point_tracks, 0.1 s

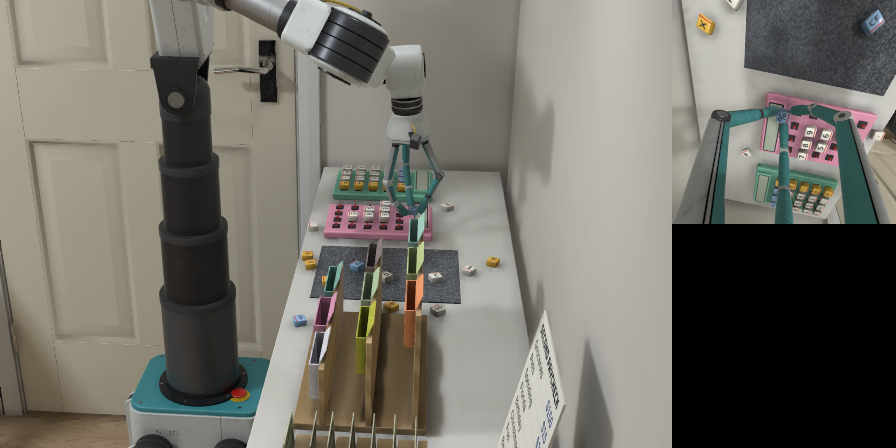R 153 -34 1975, 8 90 43, -91 -11 40, 22, tips 0 -17 199, 16 9 200, -15 9 199. Base. Camera 853, 0 -91 -41
0: (408.5, 150.2, 1.923)
1: (421.3, 207.2, 1.966)
2: (401.6, 205.0, 1.983)
3: (0.000, -0.017, 0.199)
4: (0.016, 0.009, 0.200)
5: (-0.015, 0.009, 0.199)
base: (0.000, 0.000, 0.000)

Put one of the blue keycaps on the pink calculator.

0: (396.1, 149.0, 1.959)
1: (405.5, 204.2, 2.007)
2: (392.7, 203.2, 2.016)
3: (0.000, -0.013, 0.198)
4: (0.012, 0.006, 0.198)
5: (-0.011, 0.007, 0.198)
